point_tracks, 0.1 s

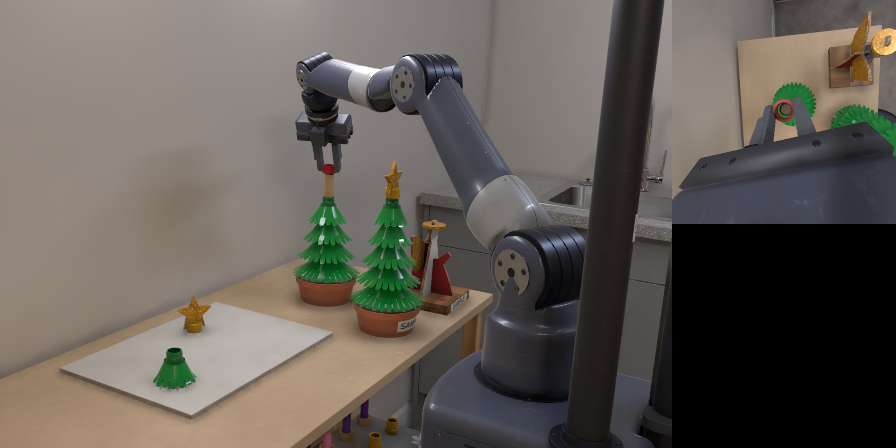R -15 -128 1694, 10 77 63, 95 11 -29, 28. Base. Camera 588, 3 -97 -24
0: (322.0, 116.6, 1.619)
1: (317.7, 163.0, 1.701)
2: (338.6, 165.0, 1.687)
base: (0.000, 0.000, 0.000)

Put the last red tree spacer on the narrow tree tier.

0: (321.9, 124.7, 1.622)
1: (323.5, 171.2, 1.700)
2: (332.3, 172.1, 1.695)
